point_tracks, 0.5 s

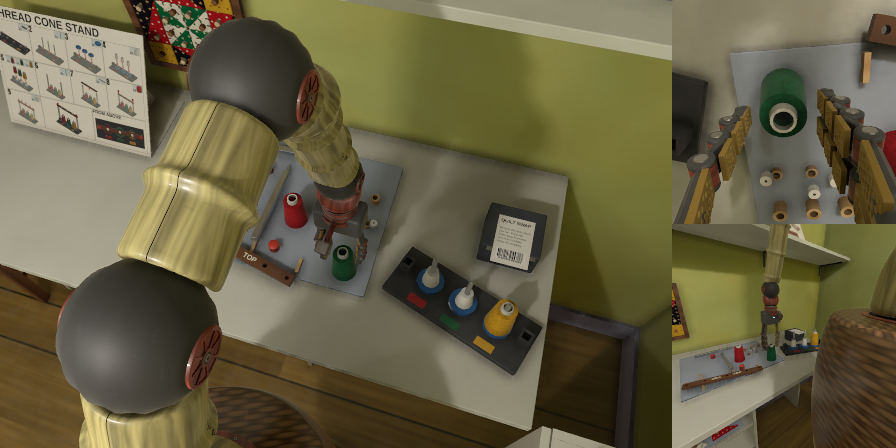R 14 56 1125, 4 49 87, -94 -27 19, 60. Base. Camera 1931, -4 -49 -87
0: (340.0, 221.7, 1.020)
1: (360.1, 255.7, 1.117)
2: (323.5, 244.7, 1.132)
base: (0.000, 0.000, 0.000)

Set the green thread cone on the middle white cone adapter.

0: (340.2, 225.5, 1.030)
1: (360.2, 258.7, 1.127)
2: (323.9, 247.8, 1.143)
